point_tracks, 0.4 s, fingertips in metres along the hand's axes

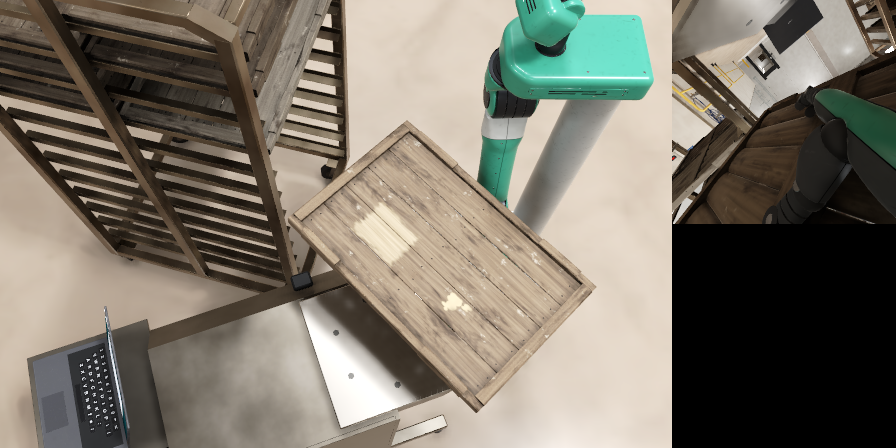R 236 59 1685, -47 -88 8, -88 46 -16, 119, tips 22 -45 130, 30 160 130, 6 160 132. Camera 2758, -4 -43 -90
0: (448.3, 286.6, 1.675)
1: (448.7, 233.4, 1.696)
2: (403.0, 258.1, 1.674)
3 thumb: (0.022, -0.045, 0.130)
4 index: (0.030, 0.160, 0.130)
5 middle: (0.006, 0.160, 0.132)

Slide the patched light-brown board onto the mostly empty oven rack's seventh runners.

0: (442.6, 278.2, 1.685)
1: (448.4, 226.2, 1.709)
2: (400.1, 245.6, 1.697)
3 thumb: (0.015, -0.042, 0.131)
4 index: (0.030, 0.159, 0.131)
5 middle: (0.000, 0.157, 0.133)
